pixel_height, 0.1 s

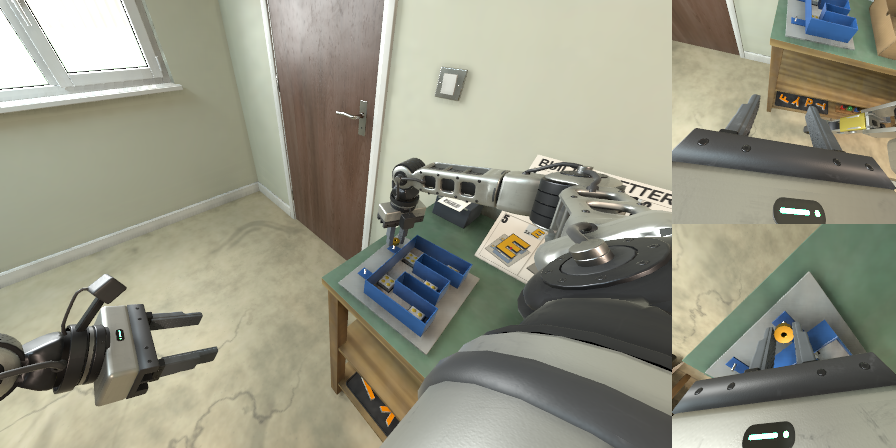R 168 481 519, 0 100 0, 97 0 26, 24. L -216 388 195, 59 64 49, 64 0 -77, 64. Base. Head -39 39. Camera 527, 0 63 78, 100 0 0

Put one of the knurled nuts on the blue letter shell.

R394240042500500500476 B500500500
